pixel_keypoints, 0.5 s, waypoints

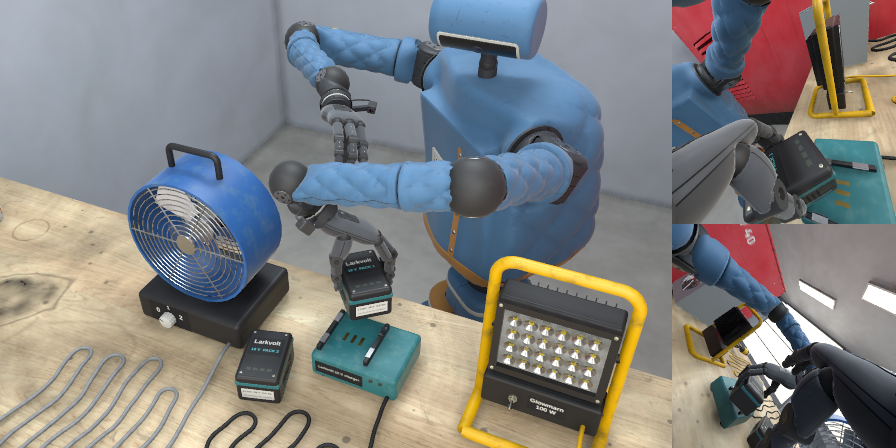R 24 -109 1334, -5 99 -10, 24 -9 -97, 96, tips 17 -11 122, 29 104 124, 6 105 125, -18 105 121. L 46 96 1222, 8 90 43, -97 16 -17, 70, tips 16 -5 124, 28 -91 125, 6 -92 125, -17 -91 121. Camera 943, -3 -80 -60

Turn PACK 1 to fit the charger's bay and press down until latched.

R515323500t500499500i500500500m500500500r500500501 L522515464497604481540615452t502465495i499519499m500512499r500506500
